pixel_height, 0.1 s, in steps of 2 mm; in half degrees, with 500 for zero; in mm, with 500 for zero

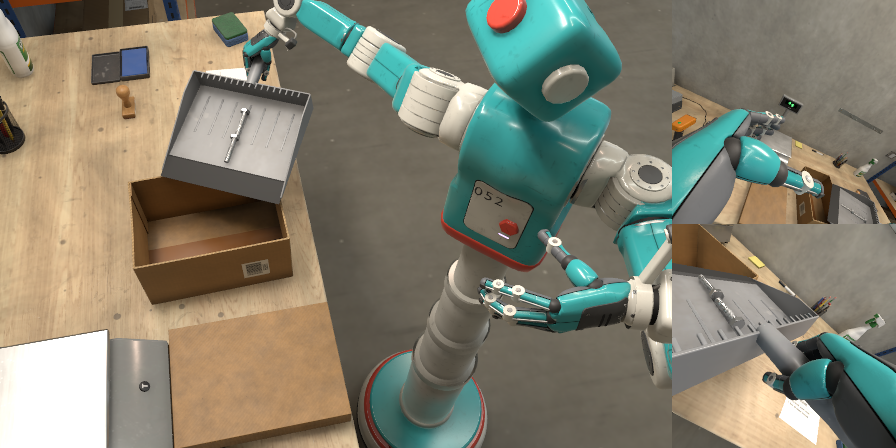R -143 825 923, 3 97 -25, -99 0 -12, 5, tips 12 22 83, 17 50 86, 3 25 70, -5 20 58, -13 24 60. L 165 449 270, -64 16 75, 76 -4 65, 63, tips 10 8 81, 14 -69 82, 3 -70 83, -8 -70 80, -19 -69 68. Camera 1958, 1 82 57, 100 -1 0

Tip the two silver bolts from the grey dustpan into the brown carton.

R258075568499500500495t498509498i500493499m500498498r501499493l501501501 L517261754500500500500
